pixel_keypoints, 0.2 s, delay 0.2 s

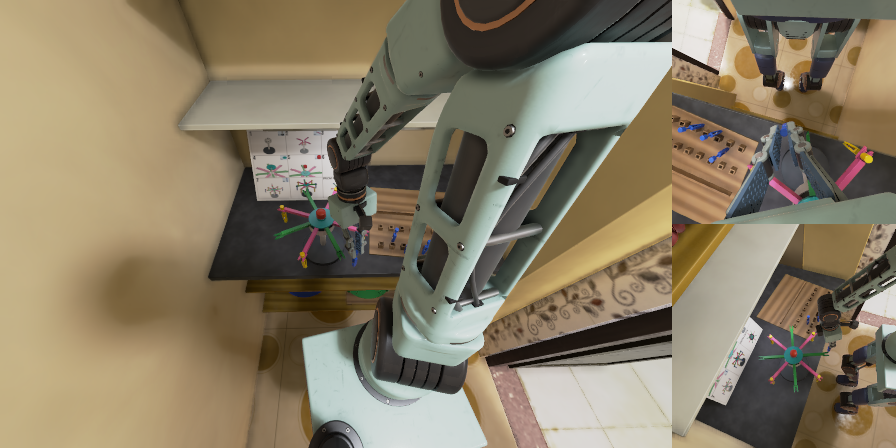R 54 67 624, 11 73 68, -85 42 -32, 12. Camera 752, 0 -60 -80

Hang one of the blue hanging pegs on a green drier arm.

R504497497512544490503549497
